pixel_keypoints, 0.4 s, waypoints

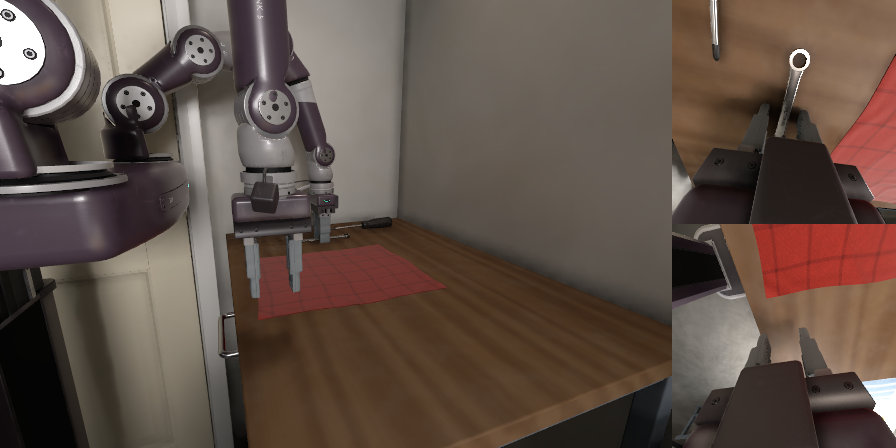R -83 80 436, 0 97 24, 95 -8 31, 42. L -40 34 899, 1 97 24, 36 22 -91, 41. Base. Camera 1141, -1 -97 -24

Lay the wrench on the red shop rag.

R435456503416591502462582502 L484452500488521495481511504 B500500500
